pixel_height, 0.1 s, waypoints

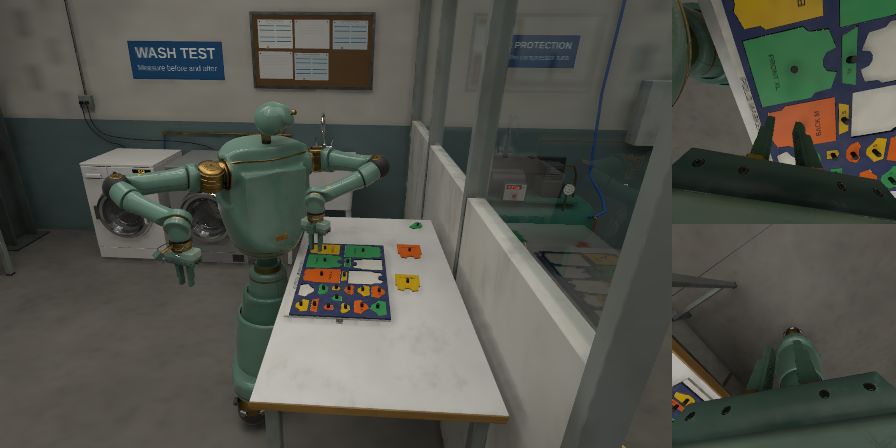R -484 703 1175, 0 100 0, -95 0 32, 26. L -73 728 1487, 0 100 -1, 88 0 -47, 26. Base. Camera 827, 0 39 92, 100 -1 0

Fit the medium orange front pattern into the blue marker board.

R186280124500500501500 L316247099500501501500 B500500500
